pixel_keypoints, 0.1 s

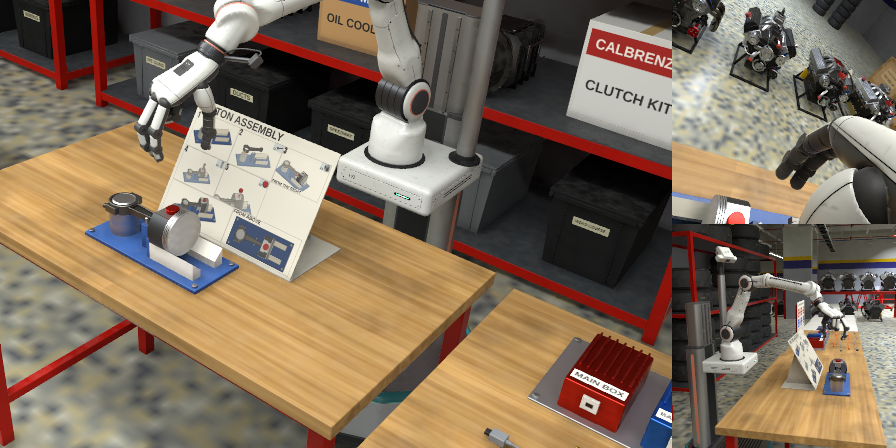R -326 -164 1691, -9 86 50, -82 22 -52, 91, tips 21 10 176, 34 122 178, 9 122 178, -14 57 94, -30 55 85. Camera 1009, 9 -86 -50

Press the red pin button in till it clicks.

done
